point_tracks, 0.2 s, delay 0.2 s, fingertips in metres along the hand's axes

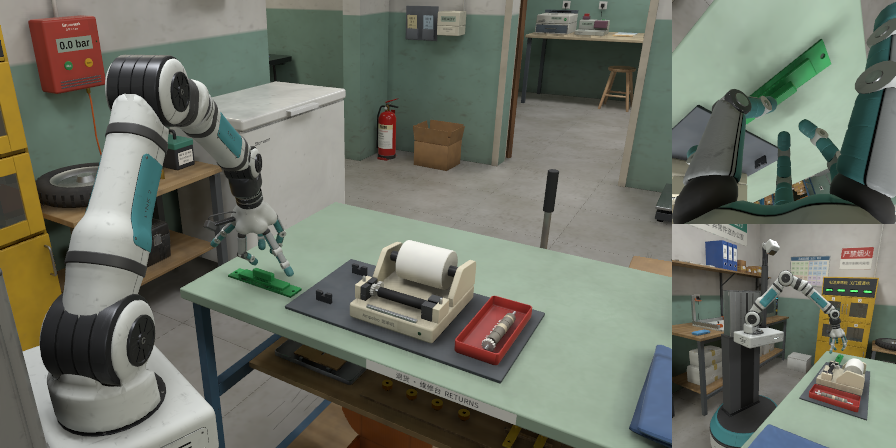R -177 68 1437, 9 78 62, 54 -56 63, 39, tips 0 -28 147, 113 -37 129, 17 22 146, -16 22 147, -113 -37 129. Camera 711, -2 -92 -39
0: (251.4, 211.2, 1.364)
1: (252.5, 259.0, 1.419)
2: (267.9, 244.3, 1.456)
3 thumb: (0.000, -0.028, 0.147)
4 index: (0.113, -0.037, 0.129)
5 middle: (0.017, 0.022, 0.146)
6 ring: (-0.016, 0.022, 0.147)
7 little: (-0.113, -0.037, 0.129)

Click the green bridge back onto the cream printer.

0: (252.7, 213.5, 1.372)
1: (254.1, 260.6, 1.427)
2: (267.8, 247.9, 1.461)
3 thumb: (0.000, -0.023, 0.145)
4 index: (0.113, -0.037, 0.130)
5 middle: (0.015, 0.020, 0.145)
6 ring: (-0.014, 0.019, 0.145)
7 little: (-0.113, -0.036, 0.129)
